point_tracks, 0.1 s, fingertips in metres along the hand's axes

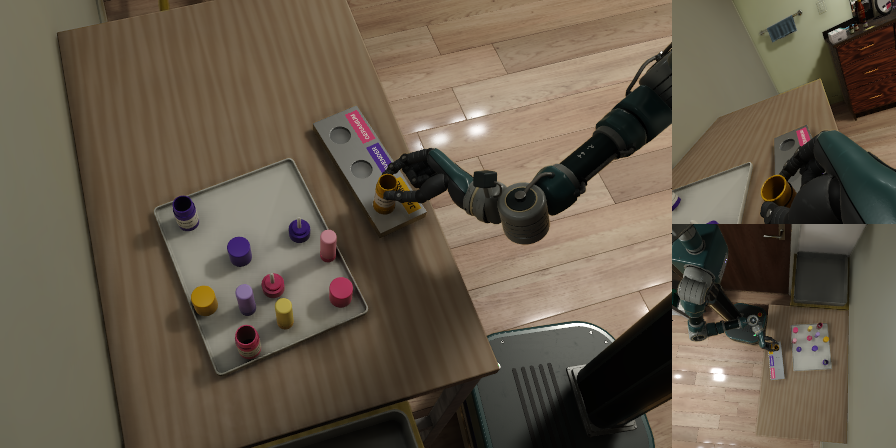R 90 -64 1154, -89 26 38, -7 -89 45, 13, tips 21 27 124, 16 67 125, 7 45 63, -10 43 56, -22 42 52. Camera 1896, 2 -46 -89
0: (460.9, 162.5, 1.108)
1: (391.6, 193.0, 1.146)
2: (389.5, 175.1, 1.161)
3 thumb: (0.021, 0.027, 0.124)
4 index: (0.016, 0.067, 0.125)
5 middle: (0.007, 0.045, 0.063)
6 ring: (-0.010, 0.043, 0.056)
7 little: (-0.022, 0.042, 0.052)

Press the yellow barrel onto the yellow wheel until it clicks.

0: (460.9, 167.2, 1.117)
1: (392.6, 195.0, 1.160)
2: (391.3, 184.2, 1.170)
3 thumb: (0.020, 0.062, 0.109)
4 index: (0.022, 0.031, 0.109)
5 middle: (0.007, 0.045, 0.062)
